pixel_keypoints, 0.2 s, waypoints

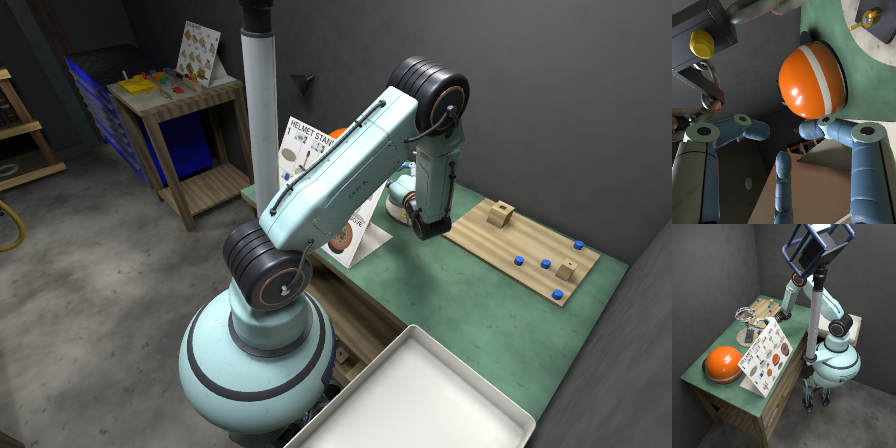R 158 -149 1025, -27 -57 77, -74 63 21, 36, tips 0 -26 132, 23 13 133, -22 13 132. Base. Camera 738, -1 -75 -66

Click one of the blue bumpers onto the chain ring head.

R575454496557419502543446496i500500500m500500500
